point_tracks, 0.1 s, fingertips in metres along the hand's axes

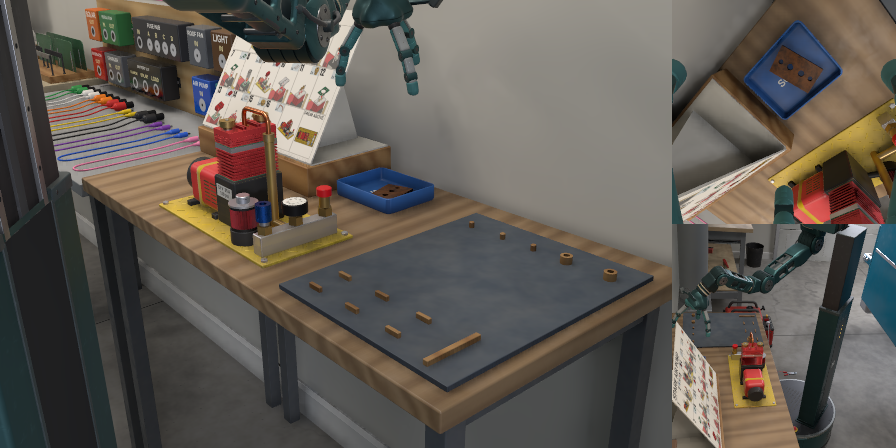R 92 -259 1270, 14 85 50, -59 48 -65, 148, tips 0 -85 152, 73 42 152, -73 42 152. Base. Camera 468, -3 -93 -38
0: (380.5, 3.5, 1.210)
1: (413.1, 57.1, 1.325)
2: (360.5, 90.6, 1.215)
3 thumb: (0.000, -0.085, 0.152)
4 index: (0.073, 0.042, 0.152)
5 middle: (-0.073, 0.042, 0.152)
base: (0.000, 0.000, 0.000)

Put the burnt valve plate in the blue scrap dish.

done
